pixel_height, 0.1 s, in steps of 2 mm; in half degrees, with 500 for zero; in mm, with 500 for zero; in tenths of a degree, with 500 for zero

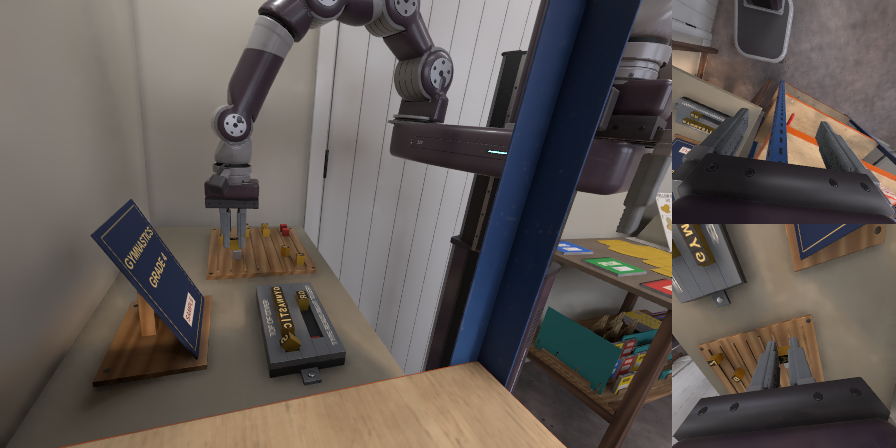R -181 238 572, 2 100 2, -97 2 -24, 17. L 261 55 322, 0 100 0, 60 0 -80, 94. Base. Camera 1166, 3 30 95, 99 -11 0

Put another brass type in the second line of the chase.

R248248464500498497493 L566206555 B500500500
